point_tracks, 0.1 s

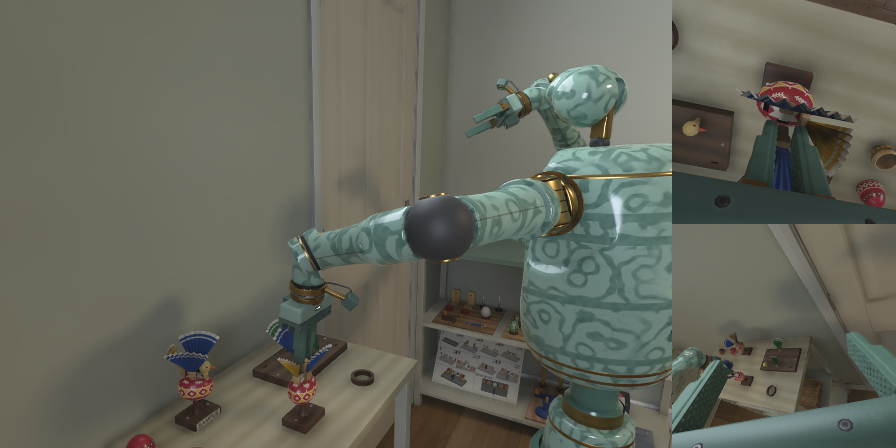R 389 -275 1292, -91 42 4, 10 13 99, 110. L -64 253 892, -8 96 27, -51 19 -84, 14. Base. Camera 585, -1 -98 -22
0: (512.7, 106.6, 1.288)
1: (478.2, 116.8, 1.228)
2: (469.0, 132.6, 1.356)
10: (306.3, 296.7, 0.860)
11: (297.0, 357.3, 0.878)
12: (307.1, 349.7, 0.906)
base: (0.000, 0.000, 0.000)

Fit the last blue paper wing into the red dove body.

0: (512.6, 106.7, 1.288)
1: (478.1, 116.9, 1.228)
2: (468.9, 132.6, 1.356)
10: (306.0, 299.3, 0.861)
11: (299.1, 358.2, 0.885)
12: (305.0, 353.8, 0.902)
